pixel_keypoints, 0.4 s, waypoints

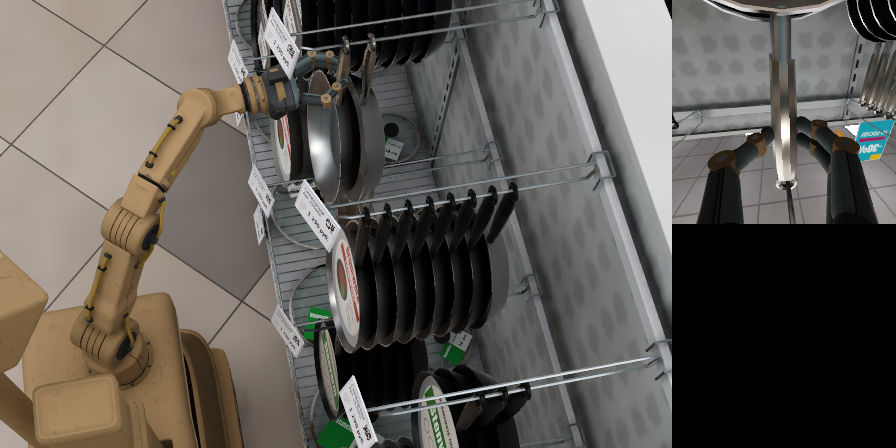R 5 -239 1636, 96 -25 15, -29 -88 38, 18, tips 0 -15 120, 10 17 122, -10 17 122. Camera 2524, 3 -40 -92

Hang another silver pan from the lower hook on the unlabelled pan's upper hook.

R434305505507288506504271503t500527485i500477489m500476490
